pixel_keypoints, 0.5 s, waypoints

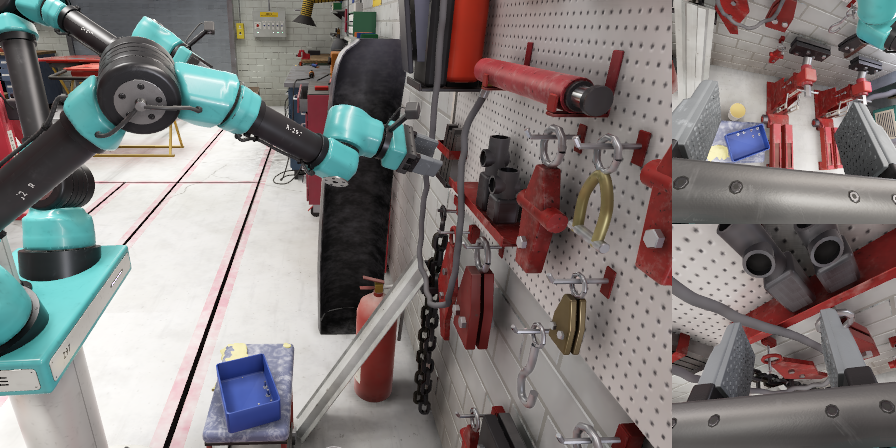R 196 -138 949, 94 25 24, -2 74 -68, 55. L -281 -336 1100, 83 56 0, -8 12 -99, 94. Camera 1387, 1 -92 -40

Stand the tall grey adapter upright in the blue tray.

R584404549631401544645415528 L341248500
